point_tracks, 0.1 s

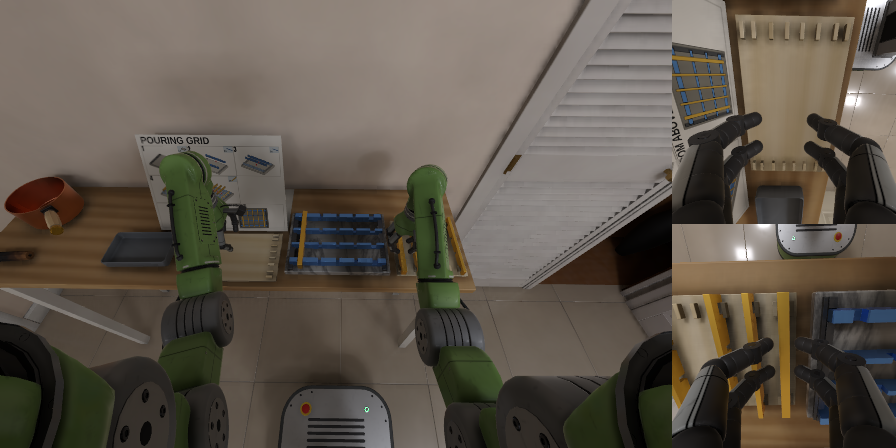R 200 63 780, 0 60 80, -100 -1 1, 22, tips 18 -19 146, 18 19 146, -18 19 146, -18 -19 147. L -315 40 756, 0 59 81, -1 81 -59, 50, tips 19 33 147, 18 -33 147, -18 -33 147, -18 33 147. Base. Camera 719, 0 -60 -80
0: (412.1, 219.5, 0.683)
1: (409.6, 244.2, 0.779)
2: (395.4, 244.1, 0.780)
3: (0.018, -0.019, 0.146)
4: (0.018, 0.019, 0.146)
5: (-0.018, 0.019, 0.146)
6: (-0.018, -0.019, 0.147)
10: (209.3, 210.5, 0.660)
11: (221.9, 247.3, 0.736)
12: (228.2, 227.0, 0.777)
13: (0.019, 0.033, 0.147)
14: (0.018, -0.033, 0.147)
15: (-0.018, -0.033, 0.147)
16: (-0.018, 0.033, 0.147)
base: (0.000, 0.000, 0.000)

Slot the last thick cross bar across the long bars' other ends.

0: (411.0, 220.5, 0.688)
1: (408.7, 244.9, 0.785)
2: (394.6, 244.8, 0.785)
3: (0.018, -0.018, 0.146)
10: (209.4, 210.5, 0.659)
11: (222.0, 247.3, 0.735)
12: (228.2, 227.0, 0.777)
15: (-0.018, -0.033, 0.146)
